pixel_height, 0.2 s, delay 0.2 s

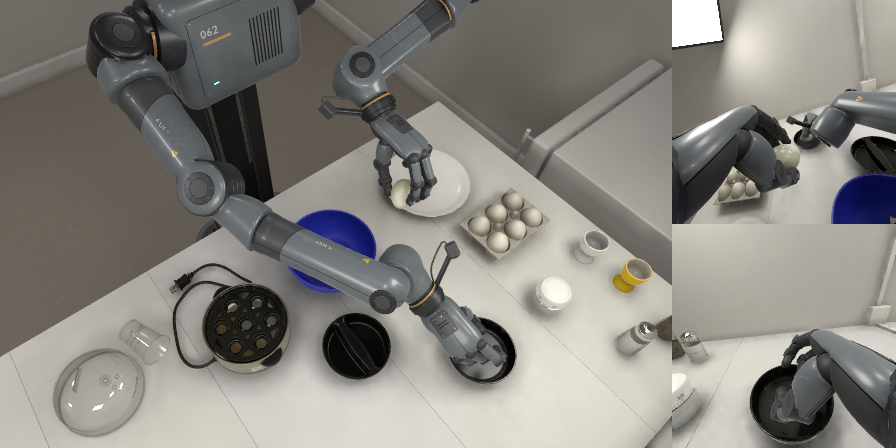R 281 848 308, 69 72 4, 23 -17 -96, 16, tips 17 23 108, 26 68 108, 6 44 72, -13 40 64. L 121 692 526, 6 90 -43, -76 32 56, 35, tips 17 -20 124, 26 -71 125, 6 -73 125, -14 -42 57. Camera 898, 1 83 55, 100 -1 0

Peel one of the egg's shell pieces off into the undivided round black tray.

R488341050t500500500i500501501m500500503r500500503 L401191206500500500485t501486497i499505499m499508498r500501500
